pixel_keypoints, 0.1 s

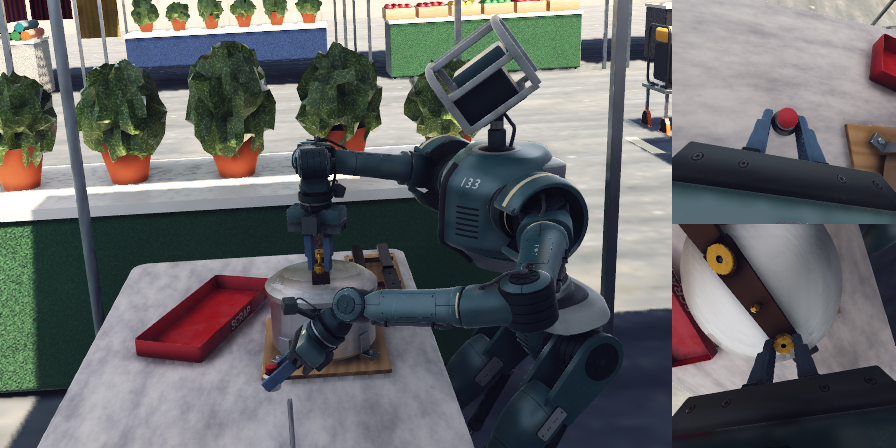R -32 80 1728, 6 95 30, 95 4 -31, 24. L -115 276 1537, -71 65 28, 9 -30 95, 31. Base. Camera 793, -5 -95 -30

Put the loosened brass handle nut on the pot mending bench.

R479466498478551496487552500 L482667500437724490434731510
